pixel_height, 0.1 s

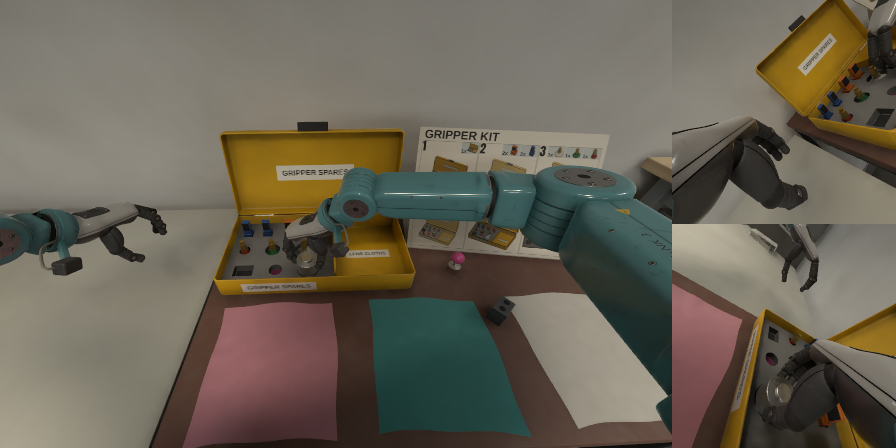R -66 437 376, -1 100 0, -92 -1 39, 40, tips 15 18 124, 21 72 125, 4 73 125. L -387 380 374, 7 96 26, -26 27 -93, 50, tips 15 -14 125, 21 -79 126, 4 -80 126. Base. Head -14 41. Camera 497, 0 66 75, 100 0 0

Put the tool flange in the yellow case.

R305260058500500500485t503532491i499480495m501489497 L148242117500500500499t499500500i500500500m500500500 B500500500 E499500
